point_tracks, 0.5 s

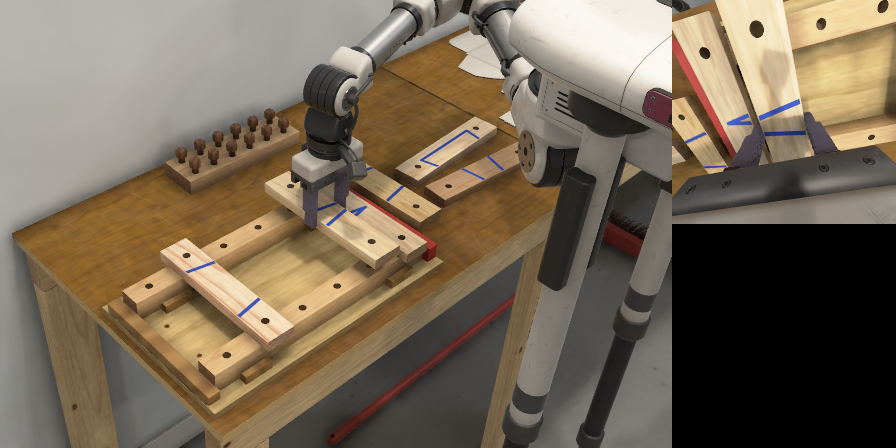R -17 -21 1455, -4 78 63, -72 41 -56, 53. Base. Camera 994, 4 -78 -63
0: (327.2, 148.4, 1.380)
1: (340.8, 201.2, 1.476)
2: (307.7, 219.3, 1.435)
base: (0.000, 0.000, 0.000)

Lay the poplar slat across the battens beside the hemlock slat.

0: (327.7, 155.8, 1.390)
1: (338.5, 209.5, 1.482)
2: (310.8, 224.8, 1.447)
